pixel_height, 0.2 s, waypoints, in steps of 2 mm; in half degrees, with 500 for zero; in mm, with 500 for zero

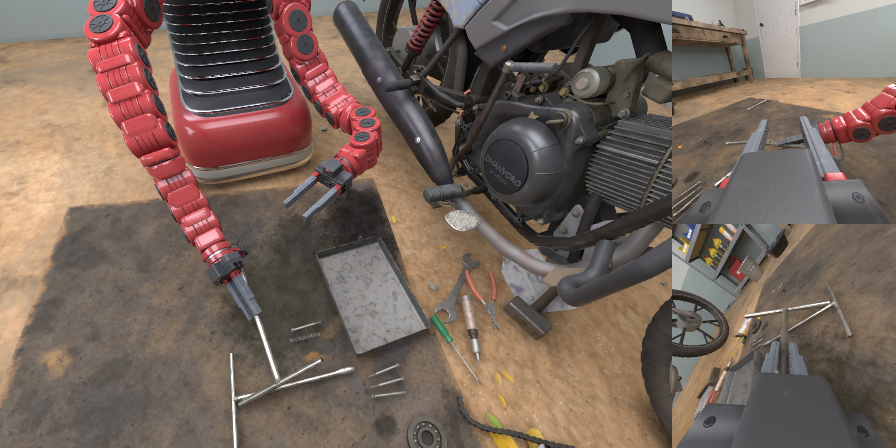R -156 689 314, 58 35 -73, -64 76 -14, 13. L -58 507 464, -63 9 -77, -77 0 63, 45. Camera 794, 3 77 64, 100 -4 0

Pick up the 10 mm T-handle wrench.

R256309054499509499487 L297208144
